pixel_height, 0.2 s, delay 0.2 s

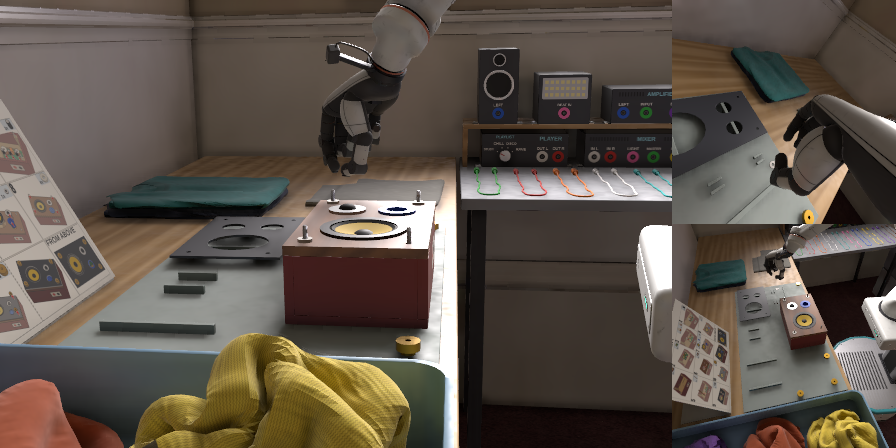R 6 236 1375, -10 99 -2, -43 -3 90, 14, tips 24 42 155, 24 92 157, 9 62 105, -14 57 93, -30 56 84. Base. Camera 347, 0 23 97, 100 2 0

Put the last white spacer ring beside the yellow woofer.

R351189082501525499500t500499500i501500500m500500500r500501500l500500500 B500500500
